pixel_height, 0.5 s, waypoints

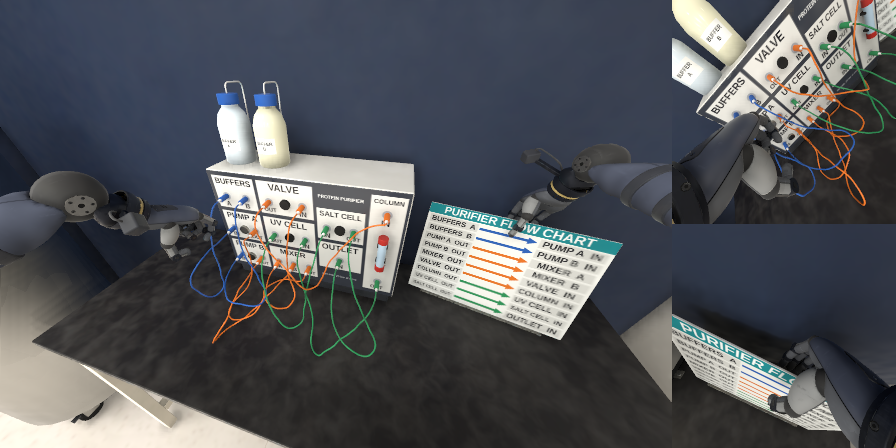R 474 353 494, -33 94 -11, 46 26 85, 47, tips 15 15 124, 21 75 125, 4 78 125, -12 82 122, -27 83 109. L -314 335 393, 1 99 10, -49 9 -87, 21, tips 17 -22 106, 17 -72 108, 7 -43 74, -10 -40 66, -21 -39 59. Base. Head 4 34. Camera 624, 0 56 83, 100 0 0

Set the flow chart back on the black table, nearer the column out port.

R510227272500500500484t500507500i500490500m500490500r499490500l500490500 L198247289500500500501t499500500i500500500m500500500r500500500l500500500 E499501
